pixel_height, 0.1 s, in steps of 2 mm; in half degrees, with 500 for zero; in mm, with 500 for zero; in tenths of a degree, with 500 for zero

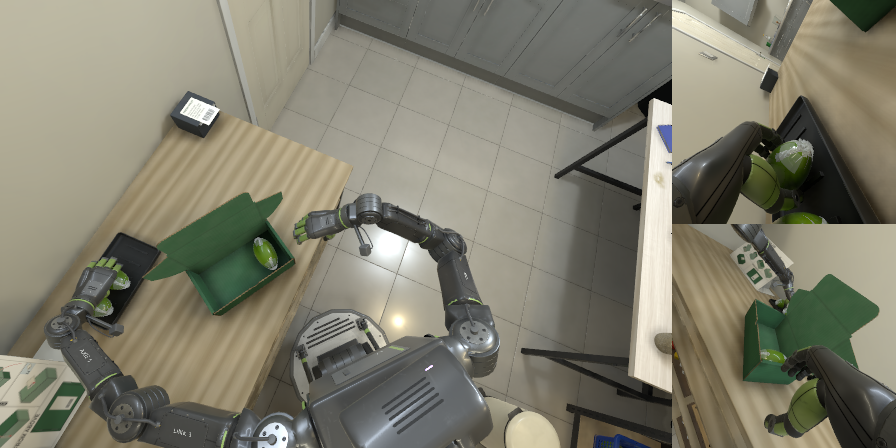R 9 900 252, -21 98 -3, -97 -21 -15, 66, tips 15 6 124, 21 87 125, 4 88 126, -12 88 122, -28 90 109. L -596 1002 149, -32 89 33, -35 22 -91, 54, tips 15 -8 124, 21 -76 125, 4 -78 125, -12 -76 122, -28 -73 109. Base. Camera 1885, 8 94 32, 100 -9 0

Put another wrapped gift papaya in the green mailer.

R312238492500500500501t500499500i500500500m500500500r500500500l500500500 L111275442500500500484t500486499i500510499m500505499r499502500l500501500 B500500500
